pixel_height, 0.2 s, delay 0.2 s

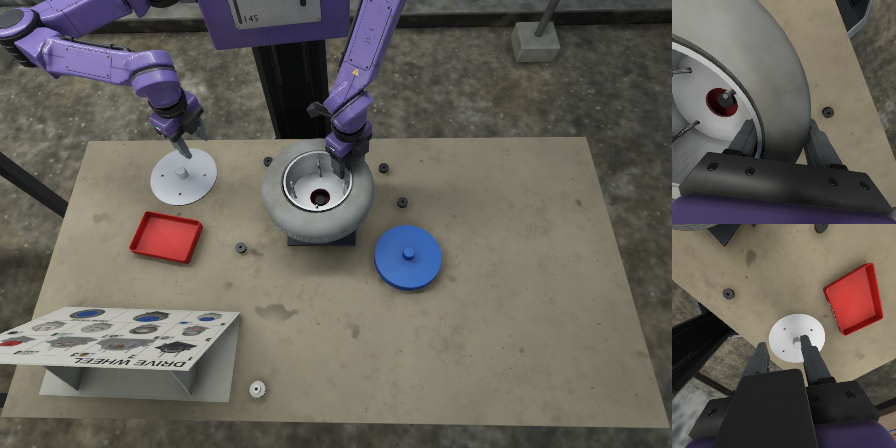R -347 760 556, 0 100 0, -54 0 -84, 46. L 3 820 533, 0 100 0, 72 0 69, 56. Base. Camera 957, -3 91 42, 100 3 0

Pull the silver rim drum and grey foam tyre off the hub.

R192142197500527500500 L348141220497500503460 B500500500
